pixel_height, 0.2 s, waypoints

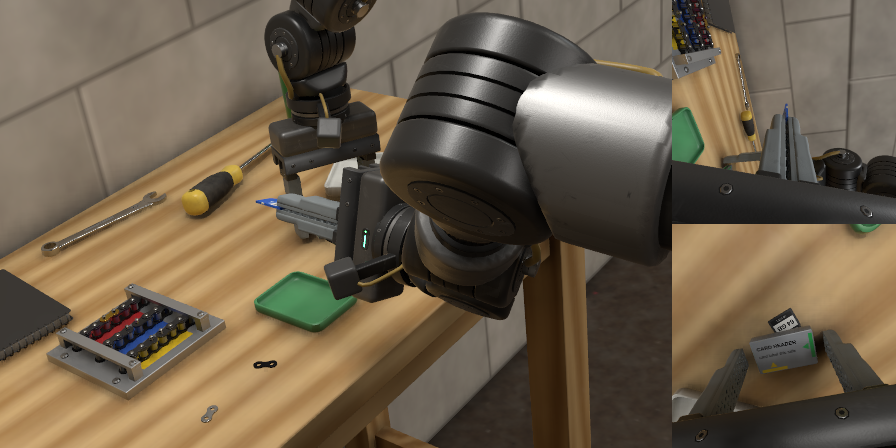R -84 600 1084, -1 100 -7, -93 -3 -36, 73. L -108 479 891, -76 0 65, 22 -94 27, 1. Camera 616, -7 49 87, 99 14 0

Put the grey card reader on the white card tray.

R335215016500499500500 L292208137500500500499
